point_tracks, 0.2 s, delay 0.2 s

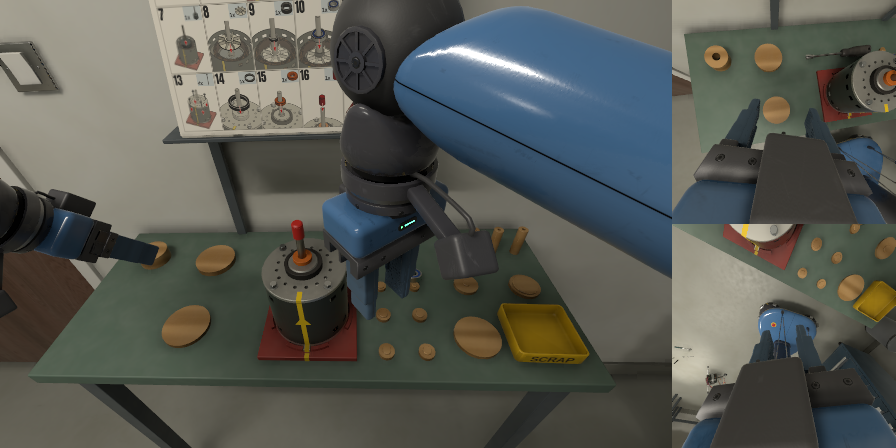R 46 70 323, 5 77 64, 83 -39 40, 34. L -305 36 457, 23 28 93, 94 18 -29, 66. Base. Camera 1314, -5 -77 -64
0: (385.5, 194.4, 0.247)
1: (358.7, 303.6, 0.312)
2: (399.4, 278.5, 0.334)
10: (33.4, 225.0, 0.345)
11: (148.8, 253.9, 0.445)
12: (104.9, 241.7, 0.470)
base: (0.000, 0.000, 0.000)

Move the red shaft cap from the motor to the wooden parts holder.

0: (384.5, 194.5, 0.247)
1: (358.0, 303.6, 0.313)
2: (398.7, 278.5, 0.334)
10: (30.8, 236.8, 0.330)
11: (151.2, 264.0, 0.429)
12: (105.8, 250.9, 0.454)
base: (0.019, 0.012, -0.002)
